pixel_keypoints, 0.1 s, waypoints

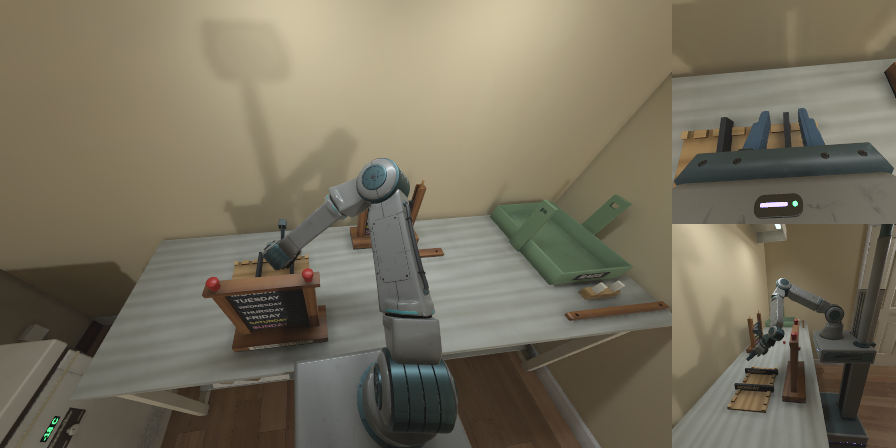R -184 78 865, -8 -5 100, 99 -8 8, 37. Base. Camera 799, 0 -71 -71

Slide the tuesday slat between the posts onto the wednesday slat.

R447539509 B500500500
